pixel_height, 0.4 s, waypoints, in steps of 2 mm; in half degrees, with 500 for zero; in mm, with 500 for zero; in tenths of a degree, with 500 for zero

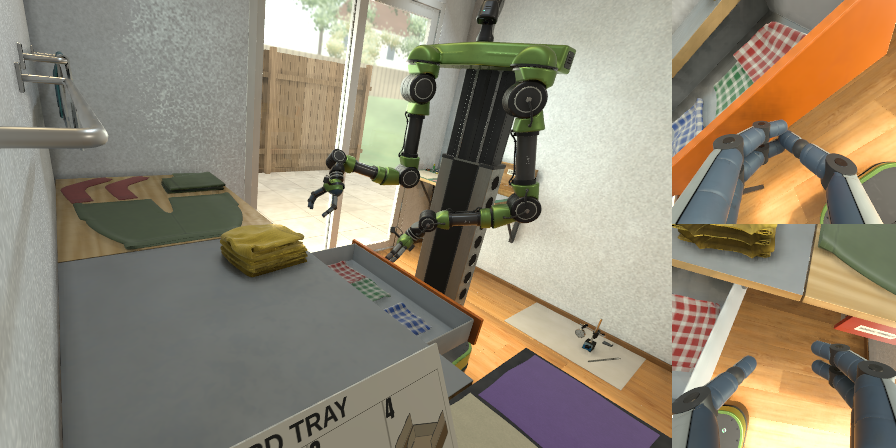R -17 485 1401, -48 80 -36, -78 -20 59, 60, tips 0 -39 146, 12 38 147, -12 38 147. L 282 629 1268, -62 64 -45, -5 54 84, 0, tips 0 3 143, 12 -5 146, -12 -5 146. Base. Camera 1382, 4 36 93, 99 -12 0

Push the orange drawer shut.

R317208449500500500501t500500500i500500500m500500500 L382264372492500510500t500501501i500500500m500500501
